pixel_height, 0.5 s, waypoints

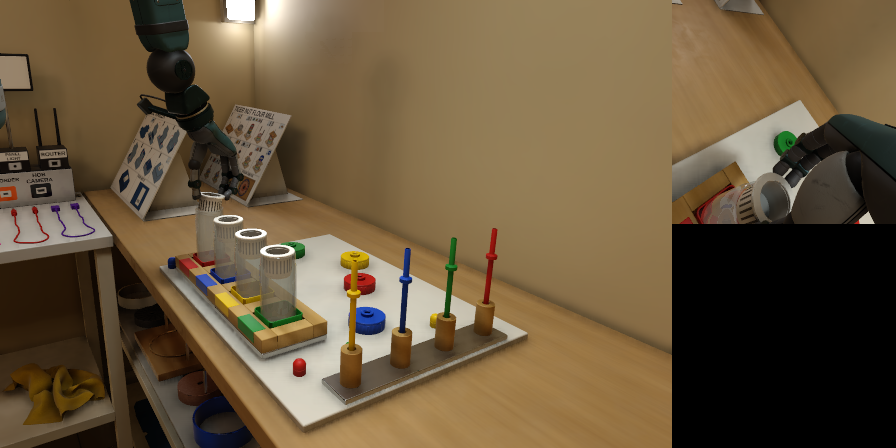R -228 240 958, -9 99 -13, 63 16 76, 45, tips 15 12 124, 21 73 125, 4 73 125. Base. Camera 418, 1 30 96, 100 -2 0

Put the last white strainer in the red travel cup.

R209202158514500488485t500505500i500499500m500499500 B500500500
